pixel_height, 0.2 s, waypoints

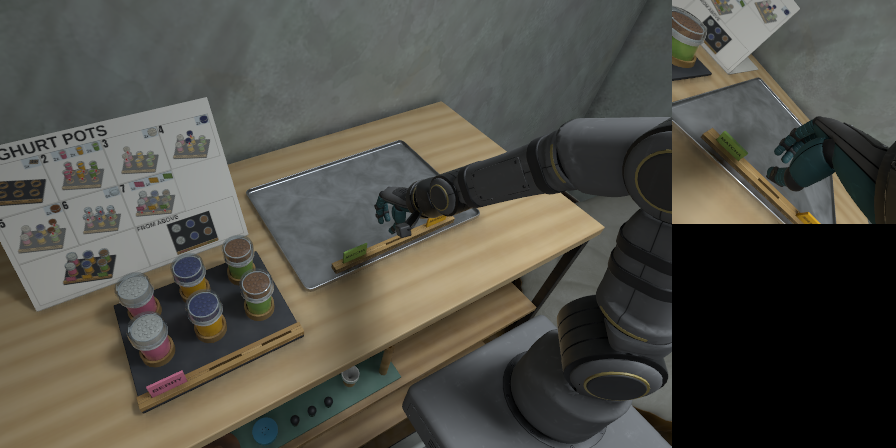R 131 614 578, -4 100 7, -50 -7 86, 16, tips 12 25 104, 18 54 105, 3 54 105. Base. Camera 738, 4 73 68, 100 -5 0

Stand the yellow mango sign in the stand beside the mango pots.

R393220122500500500500t500500500i500500500m500500500 B500500500
